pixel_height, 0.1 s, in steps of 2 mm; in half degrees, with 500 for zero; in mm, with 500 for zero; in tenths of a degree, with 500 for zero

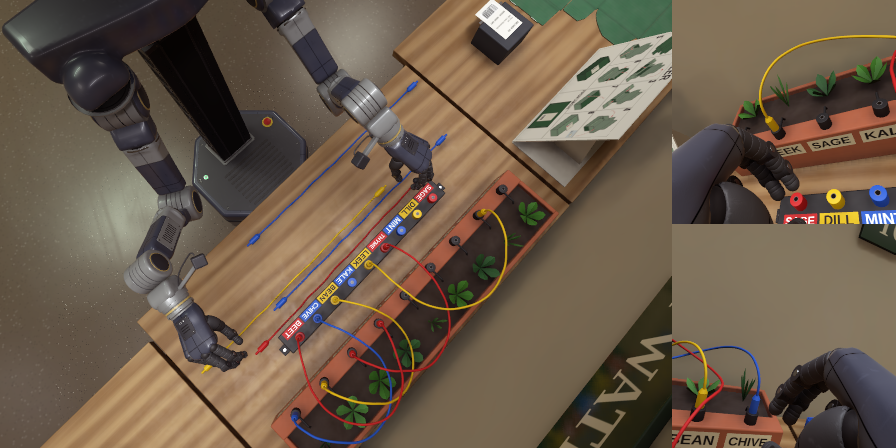R -188 875 -83, 61 72 -34, 25 -58 -78, 21, tips 15 29 124, 23 65 125, 6 65 125, -10 40 66, -22 39 60. L 180 888 286, 7 98 -20, -93 13 34, 22, tips 15 -28 124, 24 -65 125, 6 -65 125, -10 -40 66, -21 -39 60. Base. Camera 1932, 2 98 20, 100 -2 0

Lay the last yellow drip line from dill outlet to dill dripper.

R221356519502489525501t500500500m500501500r500500499l500500500 L397178510511514498501t500500500i500499500m500500500r500500500l500500499 B500500500
